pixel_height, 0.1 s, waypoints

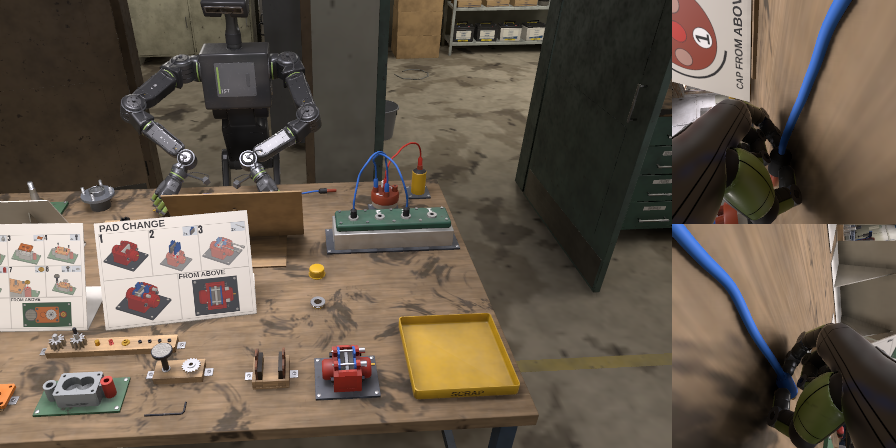R -666 1105 1759, -62 79 -3, 4 -1 -100, 3, tips 18 34 105, 20 60 107, 6 44 71, -10 40 63, -21 39 57. L -203 1105 1782, 71 71 3, -4 0 100, 6, tips 18 -32 106, 19 -62 107, 6 -44 70, -9 -40 62, -21 -39 56. Base. Camera 1106, 0 55 83, 100 0 0

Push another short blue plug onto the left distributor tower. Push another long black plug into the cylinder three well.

R159211000501499500497t501512494i501487493m500500498r500500498l501501498 L282207000501500500494t502487494i502514493m500500497r499500497l500500498 B500499500
